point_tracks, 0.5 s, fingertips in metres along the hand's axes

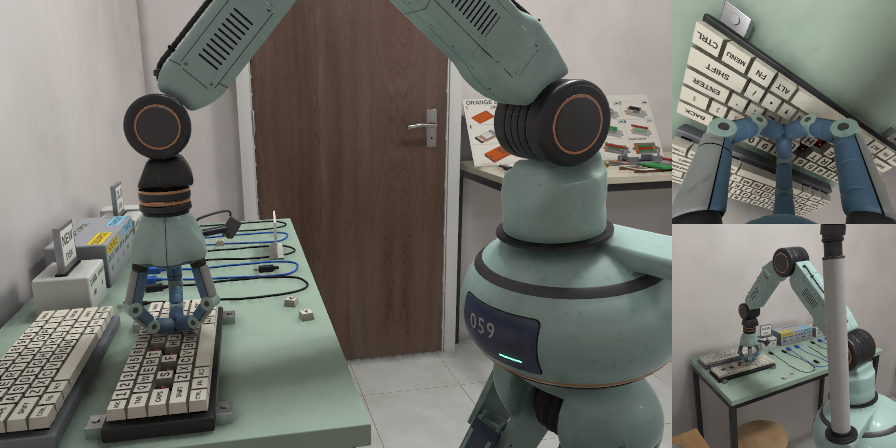R -200 131 709, 2 97 22, 22 22 -95, 3, tips 0 -9 132, 8 5 132, -9 5 132. Base. Camera 1173, -2 -97 -23
0: (167.3, 234.6, 0.682)
1: (175.7, 323.8, 0.720)
2: (174.8, 331.0, 0.698)
3 thumb: (0.000, -0.009, 0.132)
4 index: (0.008, 0.005, 0.132)
5 middle: (-0.009, 0.005, 0.132)
base: (0.000, 0.000, 0.000)

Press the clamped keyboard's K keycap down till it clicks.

0: (167.2, 240.3, 0.684)
1: (176.8, 329.4, 0.721)
2: (174.6, 336.0, 0.701)
3 thumb: (0.000, -0.001, 0.129)
4 index: (-0.002, -0.001, 0.127)
5 middle: (0.001, -0.001, 0.127)
